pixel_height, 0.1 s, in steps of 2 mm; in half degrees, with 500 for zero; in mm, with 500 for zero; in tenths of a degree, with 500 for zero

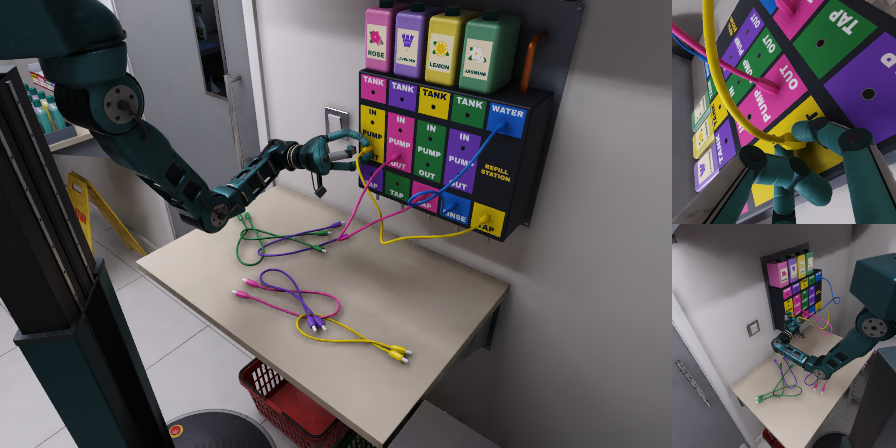R 61 486 1032, 99 -15 -4, 7 22 97, 23, tips 0 30 106, 15 9 150, -10 6 147. Base. Camera 1713, -1 56 83, 100 2 0

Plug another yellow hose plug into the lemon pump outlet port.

R365149612506500494485t500500499i476486485m519489488 B500500501
